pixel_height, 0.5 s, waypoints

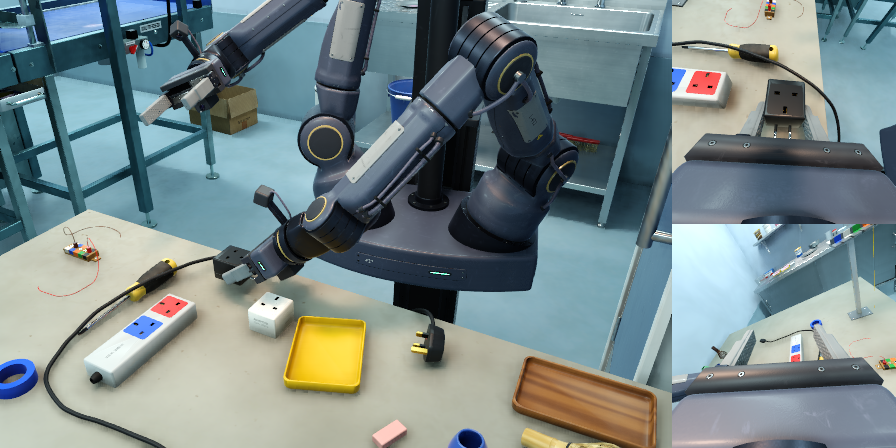R -274 306 908, -29 16 -94, -85 40 33, 84. L -161 549 807, -70 60 37, 47 0 88, 49. Camera 591, 0 50 87, 100 0 0

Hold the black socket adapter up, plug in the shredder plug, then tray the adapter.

R205155234533458532480 L261242138495500503490
